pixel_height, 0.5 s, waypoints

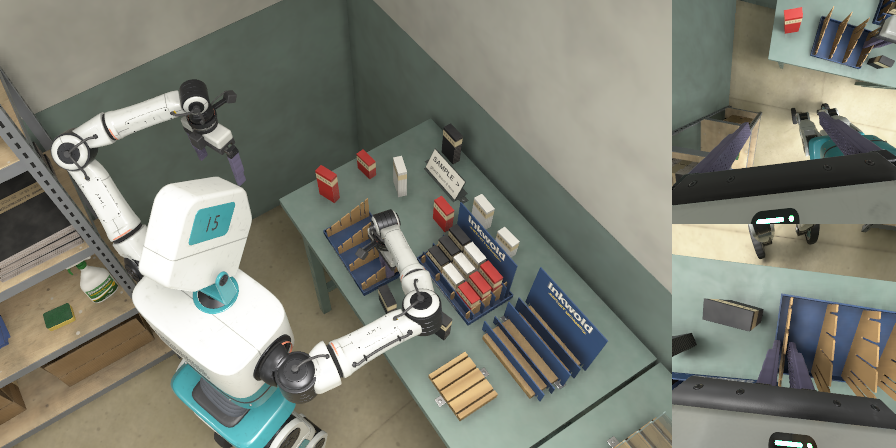R 14 1673 887, 1 100 0, -48 0 88, 15. L -402 1304 1009, 0 100 0, 78 0 -63, 128. Base. Camera 1716, -7 84 53, 100 8 0

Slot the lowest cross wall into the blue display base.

R386262087500500500500 B500500500
